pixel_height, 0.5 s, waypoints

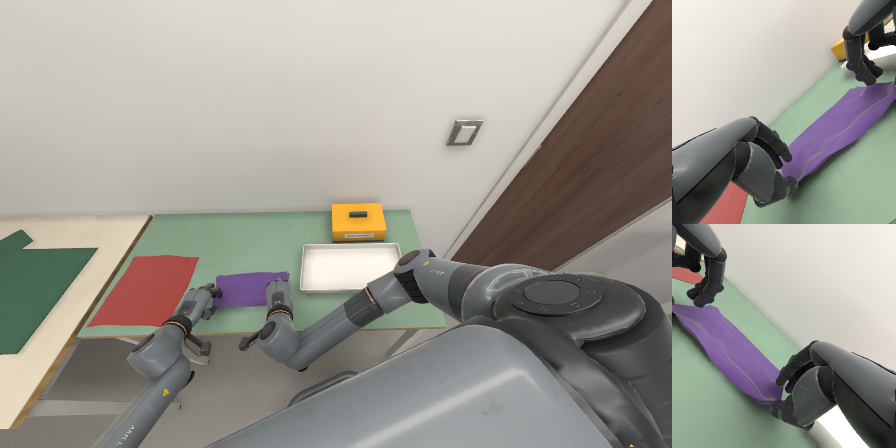R -178 701 275, -4 94 34, -23 -34 91, 20, tips 17 29 123, 25 65 125, 6 65 125, -13 40 67. L -379 698 254, -4 94 35, -4 35 -94, 20, tips 17 -29 123, 25 -65 124, 6 -65 124, -13 -40 66. Base. Camera 739, 0 78 63, 100 0 0

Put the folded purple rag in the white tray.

R276285078473485493505t500497500i500503500m500502500r500500500 L209296080471514500505t500503500i500497500m500498500r500500500 B500500500
